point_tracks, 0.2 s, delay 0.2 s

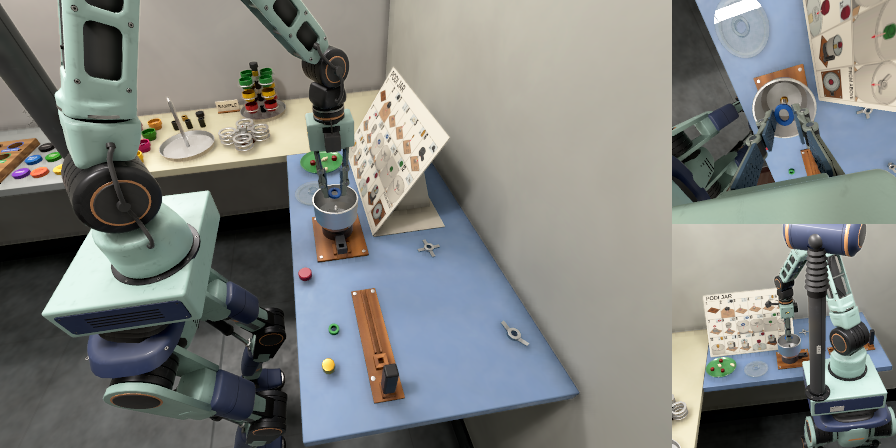R -5 -89 773, 5 71 70, 99 -14 6, 30. Base. Camera 1435, -5 -71 -70
0: (329.9, 142.5, 0.689)
1: (322.9, 187.6, 0.772)
2: (343.3, 185.0, 0.775)
base: (0.000, 0.000, 0.000)

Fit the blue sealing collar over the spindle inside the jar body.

0: (331.0, 155.0, 0.710)
1: (324.1, 197.6, 0.793)
2: (343.9, 195.0, 0.796)
